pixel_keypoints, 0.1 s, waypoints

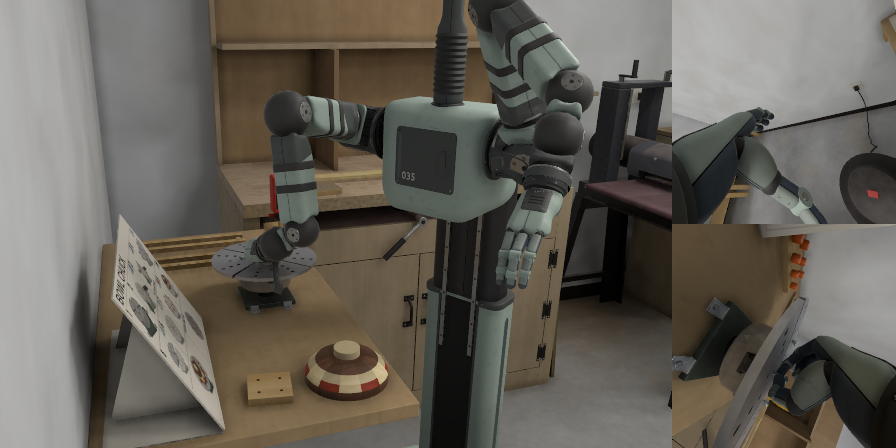R -154 87 1446, 32 27 91, -92 -12 37, 0, tips 15 30 90, 16 43 92, 5 37 57, -8 35 51. L 256 66 871, 0 95 32, 52 -27 81, 81, tips 13 31 88, 18 -110 90, 4 -111 90, -11 -111 88. Base. Camera 654, 1 -95 -32

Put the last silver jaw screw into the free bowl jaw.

R409542499438556499429553501t500502499i501497498m500500499r500500500 L689445500690552500670587500t500500500i500500500m500501500r500500500 B500500500
